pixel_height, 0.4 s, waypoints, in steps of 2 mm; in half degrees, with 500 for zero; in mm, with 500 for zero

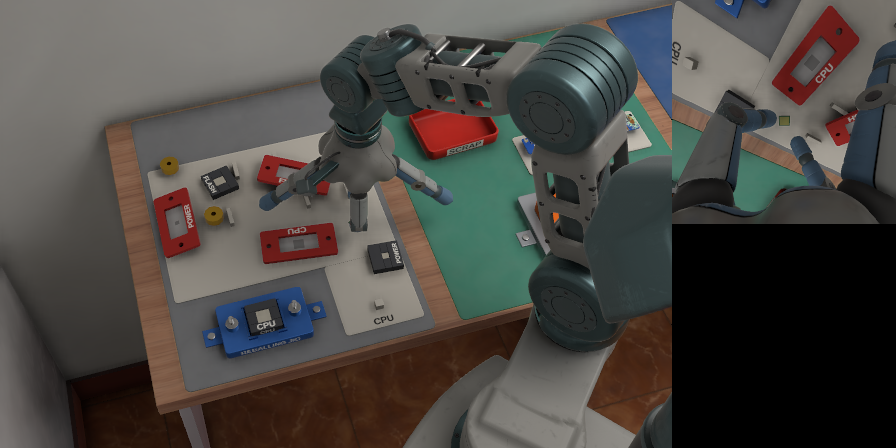R 13 1045 779, -1 100 0, -4 0 100, 33, tips 0 -26 157, 124 0 138, 0 26 158, -124 0 138. Camera 1941, -1 81 58, 100 1 0

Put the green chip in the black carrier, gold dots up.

R356208444499500499500t500500500i500500500m500500500r500500500
